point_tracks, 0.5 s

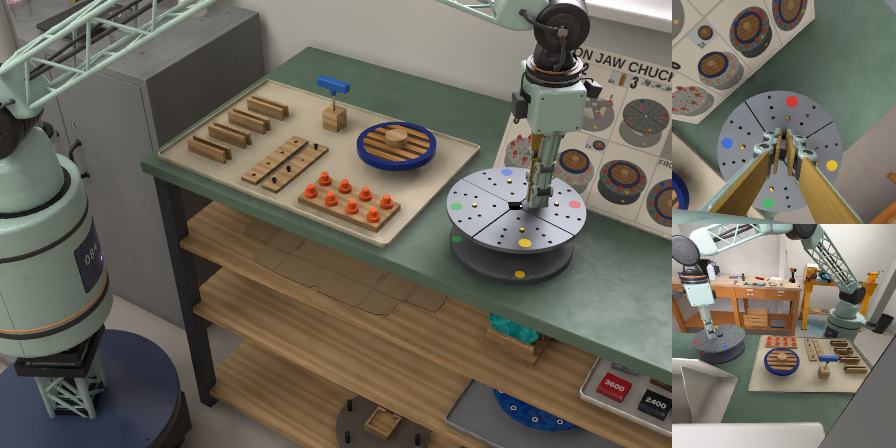R 365 -55 1508, 5 79 62, 6 61 -79, 8. Base. Camera 1025, -4 -78 -62
0: (544.2, 136.2, 1.434)
1: (535.1, 188.1, 1.520)
2: (539.1, 197.2, 1.497)
base: (0.000, 0.000, 0.000)

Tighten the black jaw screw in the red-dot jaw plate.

0: (543.9, 136.3, 1.434)
1: (533.5, 185.8, 1.525)
2: (539.7, 199.8, 1.491)
